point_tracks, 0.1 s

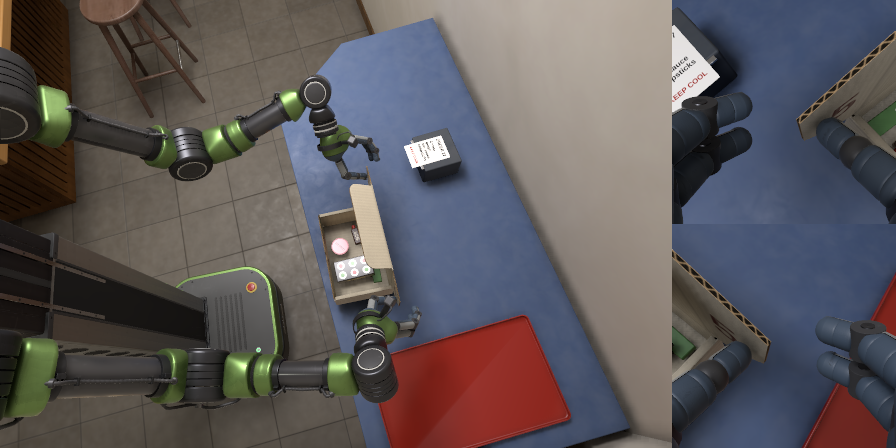R 151 192 938, 60 -19 78, 75 47 -46, 38, tips 0 -28 145, 12 27 147, -12 27 146. L 82 -152 1071, 73 42 54, -47 88 -6, 38, tips 0 28 145, 12 -27 147, -12 -26 147. Base. Camera 1137, -9 -34 -93
0: (373.3, 327.0, 0.844)
1: (390.6, 299.6, 0.951)
2: (411.4, 313.8, 0.924)
3: (0.000, -0.028, 0.145)
4: (0.012, 0.027, 0.147)
5: (-0.012, 0.027, 0.146)
10: (333.0, 140.5, 1.006)
11: (361.3, 174.5, 1.069)
12: (371.5, 155.3, 1.073)
13: (0.000, 0.028, 0.145)
14: (0.012, -0.027, 0.147)
15: (-0.012, -0.026, 0.147)
base: (0.000, 0.000, 0.000)

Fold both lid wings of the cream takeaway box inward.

0: (369.7, 315.0, 0.853)
1: (388.5, 290.0, 0.958)
2: (406.5, 302.0, 0.935)
3: (0.000, -0.024, 0.145)
4: (0.012, 0.022, 0.147)
5: (-0.012, 0.023, 0.146)
10: (333.5, 149.4, 0.996)
11: (362.7, 181.8, 1.060)
12: (371.7, 165.1, 1.063)
13: (0.000, 0.024, 0.145)
14: (0.012, -0.022, 0.147)
15: (-0.012, -0.021, 0.147)
